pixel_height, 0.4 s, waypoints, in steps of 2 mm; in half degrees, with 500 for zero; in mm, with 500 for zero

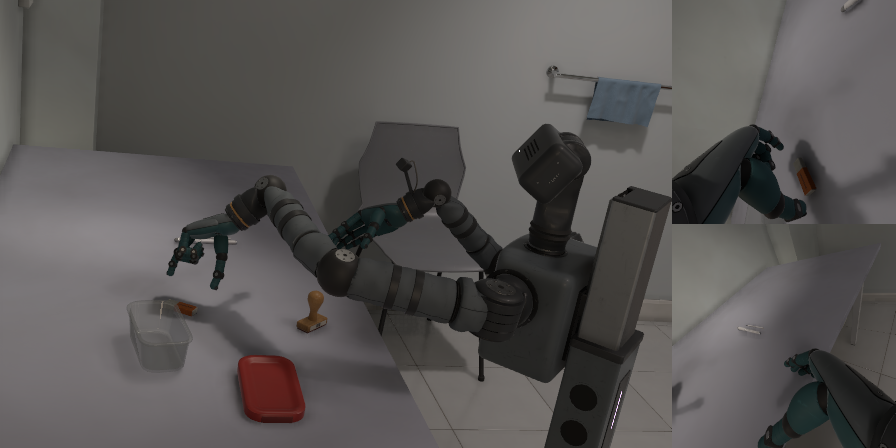R 134 712 1866, -57 57 -59, -55 26 79, 96, tips 15 -12 123, 21 106 124, 4 106 125, -13 107 122, -28 104 102. L -171 722 1591, -16 90 -41, 94 2 -34, 53, tips 16 0 124, 15 -93 126, 6 -44 74, -10 -40 66, -21 -39 60. Camera 1535, 5 34 94, 99 -15 0

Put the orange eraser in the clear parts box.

R348240412 L180304380500500500500t500500500i500500500m500500500r500500500l501499501
